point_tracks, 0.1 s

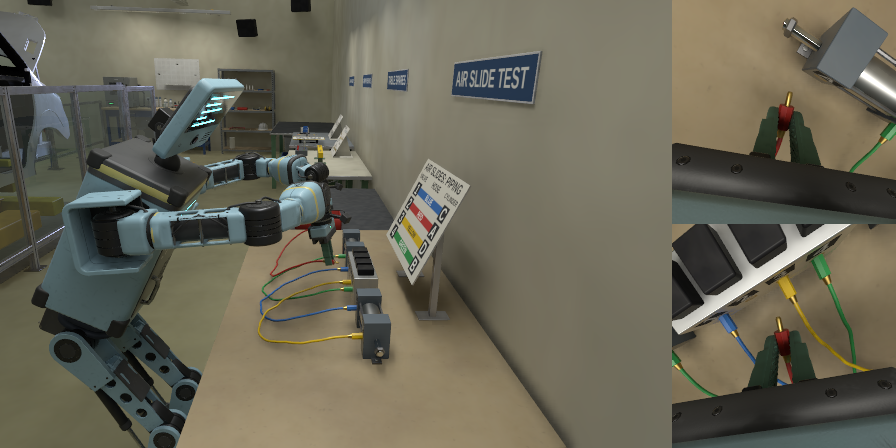R -20 111 1409, 18 95 26, -23 30 -93, 14. L -38 5 1748, 16 92 37, 35 30 -89, 14. Base. Camera 634, 3 -95 -30
0: (321.1, 222.2, 1.378)
1: (329.9, 257.0, 1.425)
2: (327.1, 261.2, 1.393)
10: (319.9, 195.0, 1.705)
11: (326.6, 225.8, 1.733)
12: (323.7, 223.1, 1.764)
base: (0.000, 0.000, 0.000)

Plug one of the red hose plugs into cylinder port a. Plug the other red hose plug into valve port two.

0: (323.1, 226.8, 1.399)
1: (330.9, 261.3, 1.443)
2: (330.3, 263.8, 1.424)
10: (321.6, 201.3, 1.696)
11: (327.7, 231.9, 1.726)
12: (326.8, 230.3, 1.745)
